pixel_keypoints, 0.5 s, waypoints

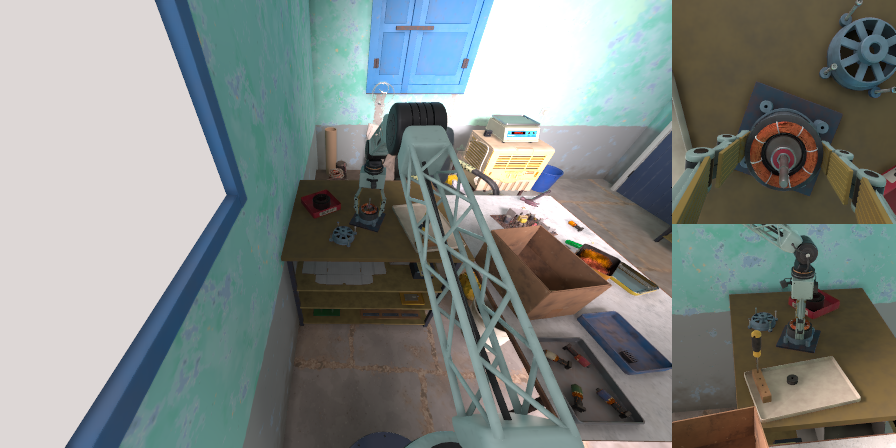R 175 -72 1255, 0 75 66, -98 -12 14, 103. Base. Camera 837, 0 -75 -66

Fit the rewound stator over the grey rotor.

R534448494542479496522476494 B500500500
